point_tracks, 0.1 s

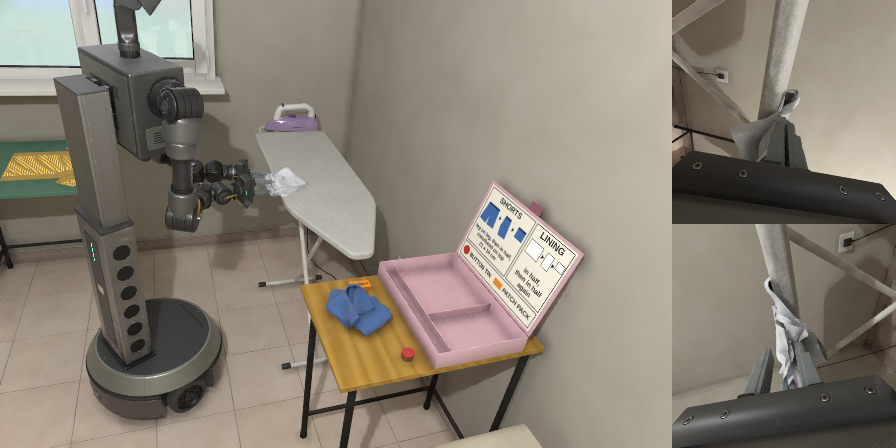R -284 -156 2017, 80 -18 57, -17 85 50, 30. L -306 -212 2085, 96 2 29, 17 -85 -50, 2. Base. Camera 1049, 9 -84 -53
0: (239.9, 189.3, 1.948)
1: (267.0, 179.9, 2.004)
2: (265.7, 190.7, 2.029)
10: (234.9, 172.0, 2.050)
11: (263.7, 171.1, 2.079)
12: (263.2, 175.8, 2.090)
base: (0.000, 0.000, 0.000)

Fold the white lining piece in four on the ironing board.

0: (241.0, 189.0, 1.951)
1: (268.0, 179.7, 2.007)
2: (266.7, 190.4, 2.032)
10: (234.9, 172.0, 2.050)
11: (263.7, 171.4, 2.080)
12: (263.2, 175.6, 2.090)
